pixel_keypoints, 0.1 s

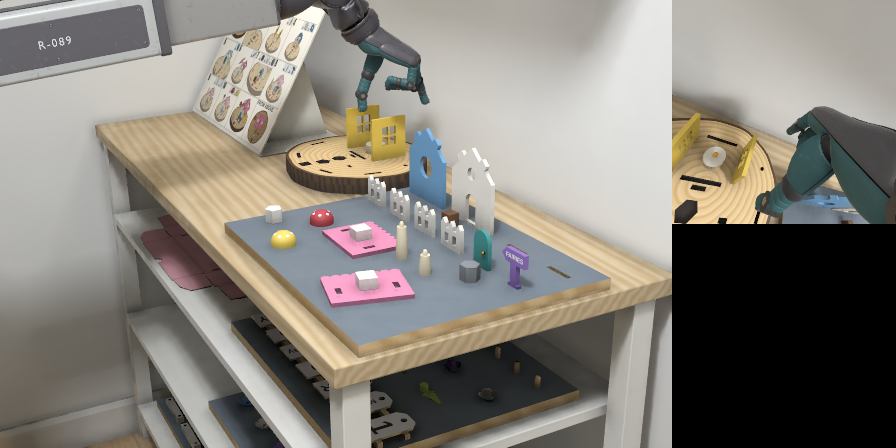R 100 -207 1546, 2 91 42, 98 -10 16, 61, tips 15 -8 122, 16 100 120, 7 36 86, -8 31 77, -18 32 68. Base. Camera 505, -3 -93 -36

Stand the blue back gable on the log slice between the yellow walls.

R559208488537317492583313484t500500500i500500500m500500500r500500501l500500503 B500500500
